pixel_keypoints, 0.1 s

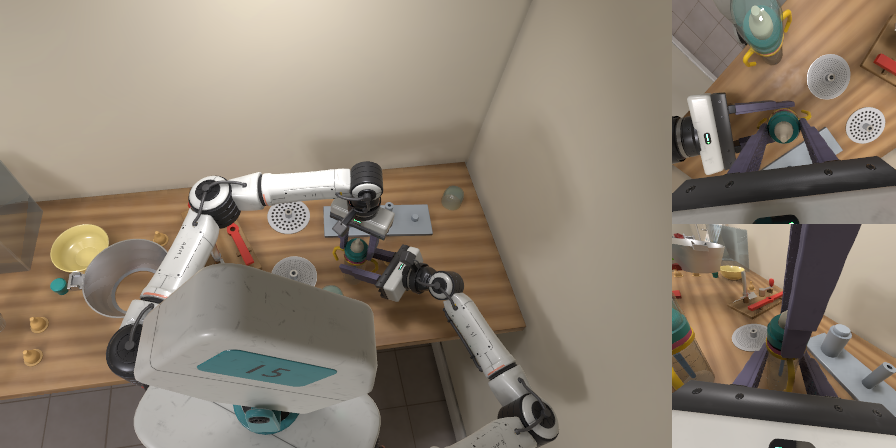R 40 88 1205, -76 -17 62, 54 -70 47, 53. L 50 58 1151, -3 54 84, -90 -39 21, 58. Base. Camera 1139, 3 -54 -84

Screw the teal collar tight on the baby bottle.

R555568501508566502522536499 L524493501510520506530551495 B500500500
